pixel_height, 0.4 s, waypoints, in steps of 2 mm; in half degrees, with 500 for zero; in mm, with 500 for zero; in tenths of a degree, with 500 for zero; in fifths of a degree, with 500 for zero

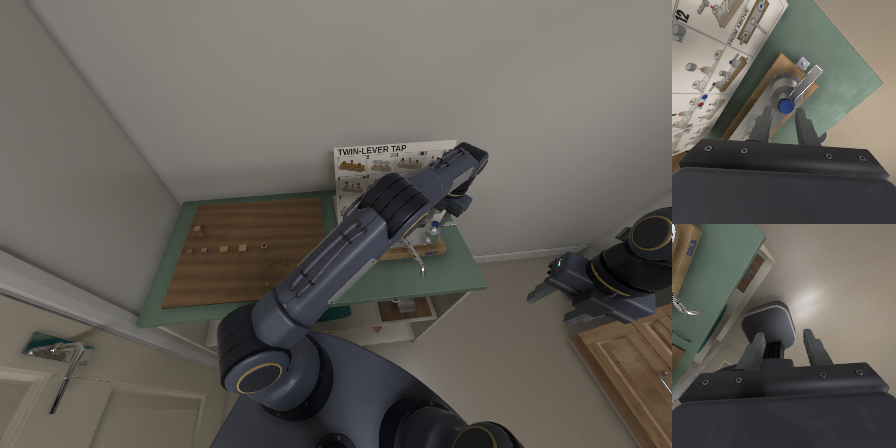R 409 453 157, -1 100 0, 78 1 -62, 53. L 315 580 477, 0 100 0, 64 0 -77, 31. Base. Head 25 52. Camera 1583, 0 79 62, 100 0 0

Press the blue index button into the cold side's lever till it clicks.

R551306565 L399214533500477500500 B500500500
